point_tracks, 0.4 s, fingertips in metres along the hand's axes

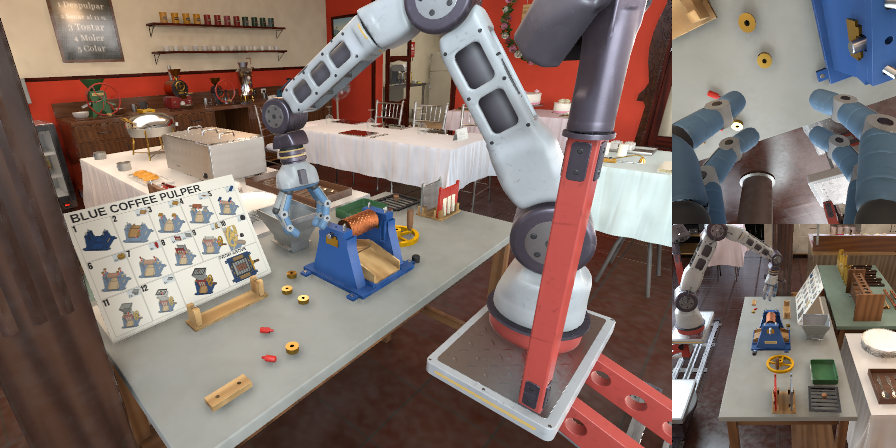R -69 3 913, 16 95 27, 90 -25 35, 53, tips 19 -39 147, 18 29 147, -18 31 147, -18 -32 147. Base. Camera 550, -3 -92 -38
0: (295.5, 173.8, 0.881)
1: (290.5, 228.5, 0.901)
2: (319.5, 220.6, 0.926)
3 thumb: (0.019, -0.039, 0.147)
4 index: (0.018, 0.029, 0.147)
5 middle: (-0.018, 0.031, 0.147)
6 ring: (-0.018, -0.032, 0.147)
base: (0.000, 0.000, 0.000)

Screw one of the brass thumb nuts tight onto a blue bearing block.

0: (287.1, 218.2, 0.905)
1: (292.0, 271.2, 0.912)
2: (308.8, 260.5, 0.956)
3 thumb: (0.019, -0.030, 0.146)
4 index: (0.018, 0.020, 0.146)
5 middle: (-0.018, 0.020, 0.145)
6 ring: (-0.018, -0.020, 0.145)
